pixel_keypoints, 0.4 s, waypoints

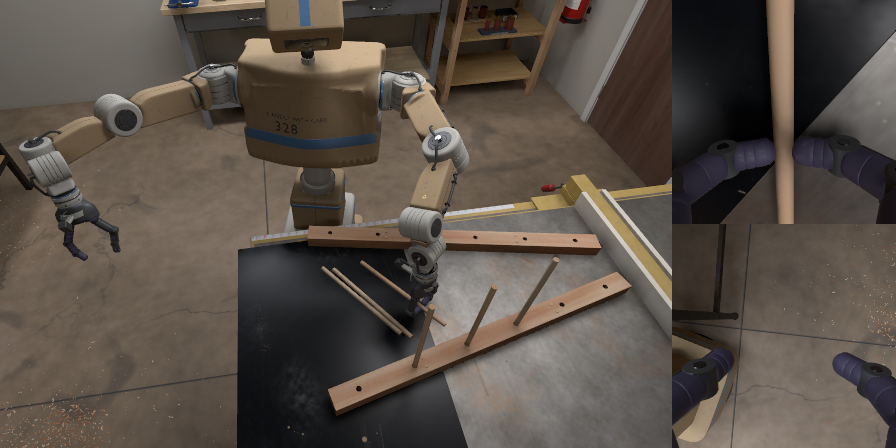R -604 70 1078, 16 82 54, -97 23 -6, 65, tips 0 -41 146, 0 41 147. L 225 223 1116, 9 70 70, 68 -56 47, 8, tips 0 13 130, 0 -12 131. Base. Camera 987, -2 -66 -75

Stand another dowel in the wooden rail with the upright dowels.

R241481500283534500246546500t500500500i500500500 L586583499585620497581627501t500483487i500528478 B500500500
